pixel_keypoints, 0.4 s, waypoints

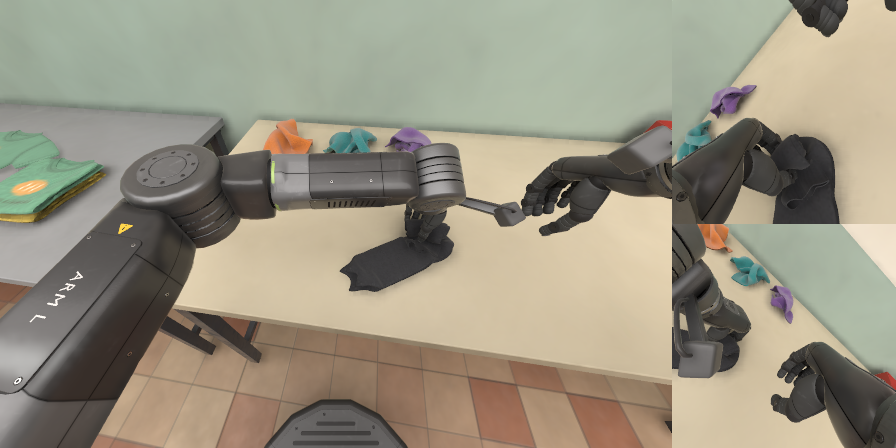R 323 -9 355, 0 66 75, 1 -75 66, 25, tips 15 27 124, 21 67 125, 4 67 125, -13 68 121, -28 69 110. L 193 16 491, -1 68 73, -54 61 -58, 11, tips 16 -29 125, 21 -55 126, 4 -55 126, -12 -50 122, -28 -50 109. Base. Head 0 34. Camera 399, 0 -66 -75

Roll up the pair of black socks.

R770387500t500499501i500501500m500500500l500500500 L605449495584518502587509489t499497499i500503499m500502499r500501499l500501500 B500500500 E500500
